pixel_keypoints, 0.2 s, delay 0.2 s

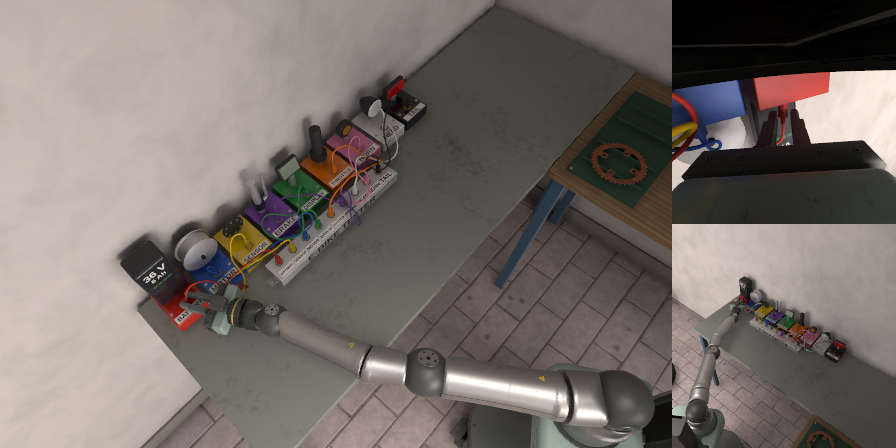R -361 185 1136, -96 -17 22, -26 85 -46, 18. Camera 1117, -7 -50 -86

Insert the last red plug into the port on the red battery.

R399627489357600488351622488
